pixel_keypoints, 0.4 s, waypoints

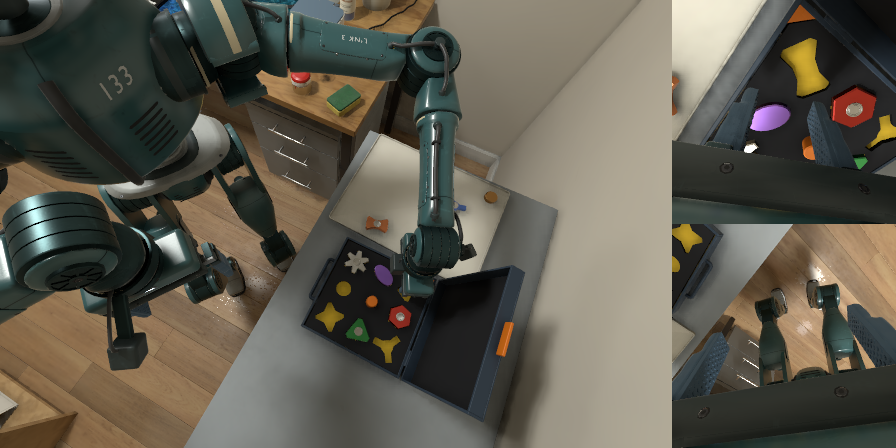R -211 90 433, -1 37 93, -88 43 -18, 110. L 146 112 660, -1 37 93, -5 93 -37, 47. Base. Camera 731, 1 -37 -93

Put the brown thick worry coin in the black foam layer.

R298564500 L632479567614533557607492555 B500500500
